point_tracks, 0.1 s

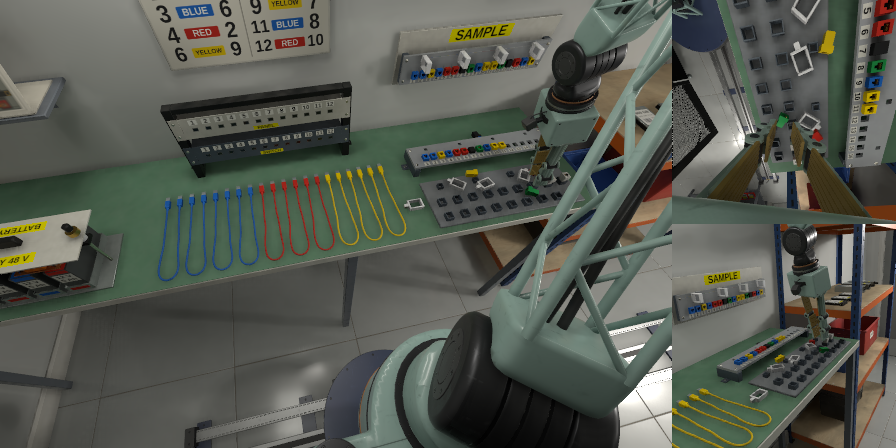R 580 -144 854, 27 53 80, 8 -84 53, 31. Base. Camera 1579, 0 -55 -84
0: (551.5, 140.7, 0.757)
1: (541.0, 179.3, 0.840)
2: (536.0, 165.9, 0.867)
base: (0.000, 0.000, 0.000)

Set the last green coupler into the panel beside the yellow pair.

0: (549.0, 145.1, 0.766)
1: (540.5, 182.7, 0.848)
2: (535.7, 169.3, 0.875)
